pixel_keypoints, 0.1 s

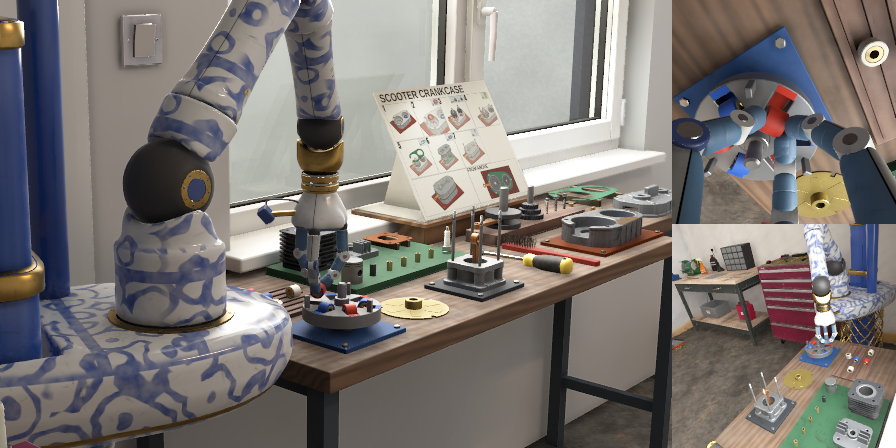R -28 91 1816, -2 97 22, 20 -22 96, 12, tips 0 -24 147, 7 5 146, -7 5 146. Base. Camera 567, 1 -98 -22

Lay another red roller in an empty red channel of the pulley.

R483483502480593505483588499t500511495i493493495m506492495 B500500500
